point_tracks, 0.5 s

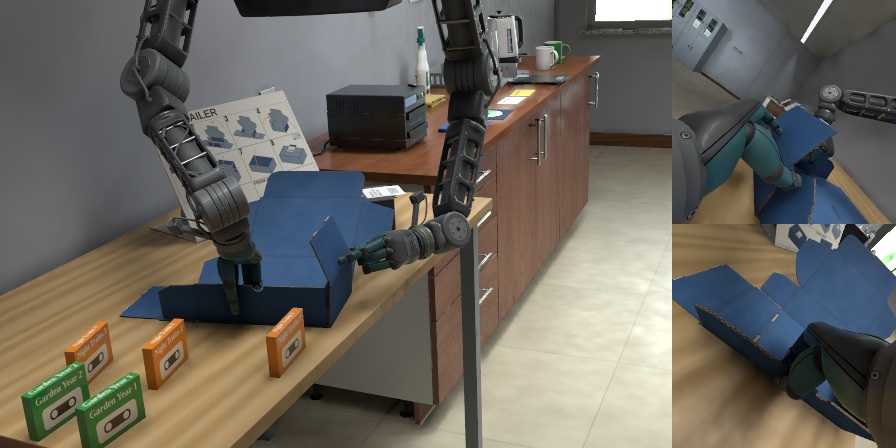R -173 143 1559, 4 99 16, 16 -17 97, 0, tips 16 34 122, 20 47 124, 3 46 123, -11 45 120. L 16 58 1602, -97 25 3, 2 -5 100, 48, tips 14 -3 124, 12 -89 126, 6 -43 74, -10 -40 66. Base. Camera 644, -7 -95 -31
0: (232.3, 237.3, 1.540)
1: (235.1, 306.0, 1.550)
2: (238.1, 303.1, 1.569)
3: (0.016, 0.034, 0.122)
4: (0.020, 0.047, 0.124)
5: (0.003, 0.046, 0.123)
6: (-0.011, 0.045, 0.120)
10: (408.6, 238.4, 1.598)
11: (344.2, 253.6, 1.636)
12: (343.9, 256.9, 1.568)
13: (0.014, -0.003, 0.124)
14: (0.012, -0.089, 0.126)
15: (0.006, -0.043, 0.074)
16: (-0.010, -0.040, 0.066)
base: (0.000, 0.000, 0.000)

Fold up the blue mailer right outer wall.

0: (233.6, 240.2, 1.545)
1: (236.4, 308.7, 1.554)
2: (239.4, 305.8, 1.574)
3: (0.019, 0.065, 0.107)
4: (0.019, 0.026, 0.113)
5: (0.005, 0.040, 0.119)
6: (-0.011, 0.045, 0.119)
10: (426.8, 242.5, 1.619)
11: (365.3, 269.8, 1.645)
12: (369.2, 270.6, 1.576)
13: (0.015, -0.002, 0.124)
14: (0.012, -0.088, 0.126)
16: (-0.010, -0.040, 0.067)
base: (0.000, 0.000, -0.001)
